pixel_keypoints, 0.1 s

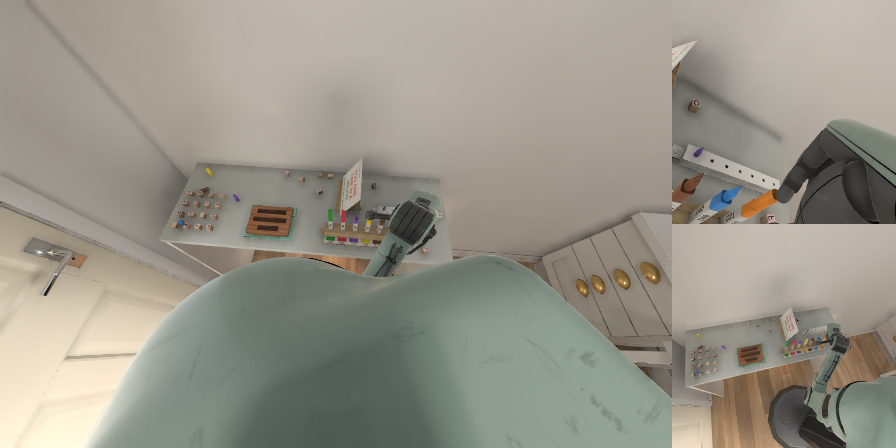R 235 -10 688, 20 44 88, 47 -82 31, 11, tips 19 34 148, 20 78 150, 8 52 89, -13 48 79. Base. Head -33 62. Camera 776, 0 -47 -88

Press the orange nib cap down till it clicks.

R579465521572501518575493515t500500500i500501500m500500500r500501500 B500500500
